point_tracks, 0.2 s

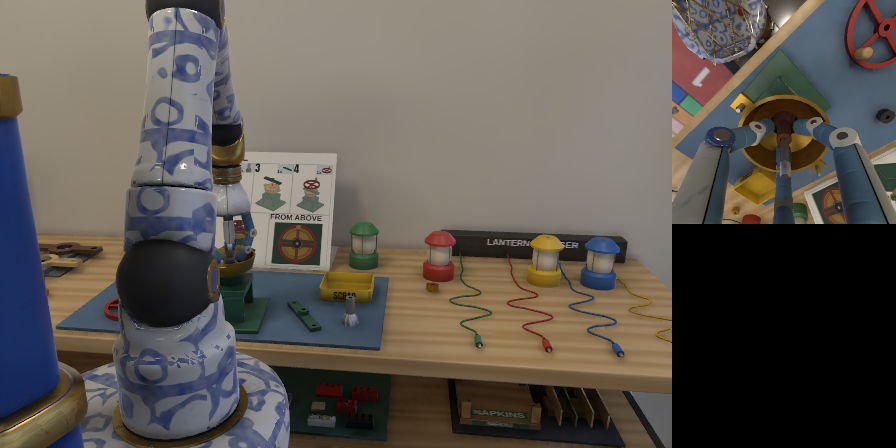R -204 64 1103, 0 96 28, -22 -27 94, 26, tips 0 -21 147, 18 10 147, -18 10 146. Base. Camera 503, 0 -96 -28
0: (225.5, 195.6, 1.069)
1: (229.1, 260.5, 1.081)
2: (228.1, 252.6, 1.125)
3: (0.000, -0.021, 0.147)
4: (0.018, 0.010, 0.147)
5: (-0.018, 0.010, 0.146)
base: (0.000, 0.000, 0.000)

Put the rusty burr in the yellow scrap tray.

0: (225.4, 196.3, 1.070)
1: (229.1, 261.3, 1.082)
2: (228.0, 253.3, 1.125)
4: (0.019, 0.010, 0.146)
5: (-0.019, 0.010, 0.146)
